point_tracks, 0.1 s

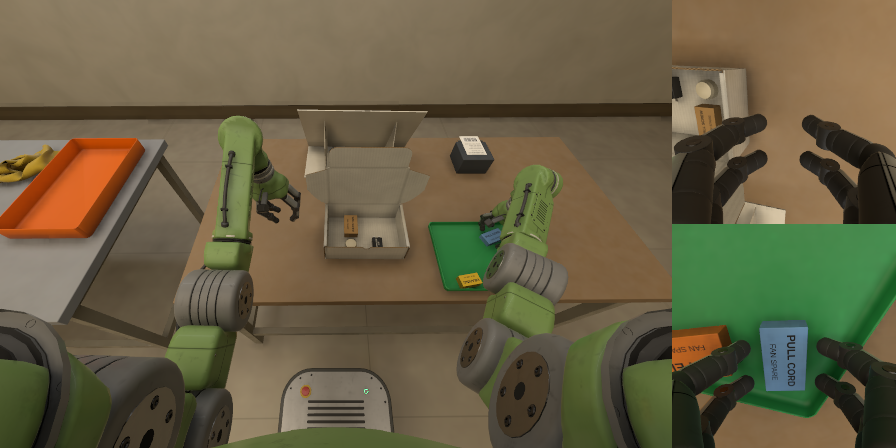R 521 35 838, 11 53 84, -37 -76 53, 57, tips 18 -37 146, 18 37 147, -18 37 147, -18 -37 147. L -143 -30 713, 17 56 81, -98 10 14, 30, tips 19 23 147, 18 -23 147, -18 -23 146, -18 23 146. Base. Head 0 55. Camera 738, 0 -57 -82
0: (511.5, 213.0, 0.737)
1: (503.0, 243.2, 0.818)
2: (486.4, 224.7, 0.859)
3: (0.018, -0.037, 0.146)
4: (0.018, 0.037, 0.147)
5: (-0.018, 0.037, 0.147)
6: (-0.018, -0.037, 0.147)
10: (266.7, 182.4, 0.615)
11: (275.0, 213.0, 0.716)
12: (292.2, 211.1, 0.709)
13: (0.019, 0.023, 0.147)
14: (0.018, -0.023, 0.147)
15: (-0.018, -0.023, 0.146)
16: (-0.018, 0.023, 0.146)
base: (0.000, 0.000, 0.000)
head: (0.000, 0.961)

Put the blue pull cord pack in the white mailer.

0: (510.0, 214.6, 0.743)
1: (501.8, 244.4, 0.824)
2: (485.3, 225.8, 0.865)
3: (0.018, -0.037, 0.147)
10: (266.5, 182.4, 0.615)
11: (274.8, 213.1, 0.716)
12: (292.1, 211.2, 0.709)
14: (0.018, -0.023, 0.146)
15: (-0.018, -0.024, 0.146)
16: (-0.018, 0.024, 0.146)
head: (0.001, 0.961)
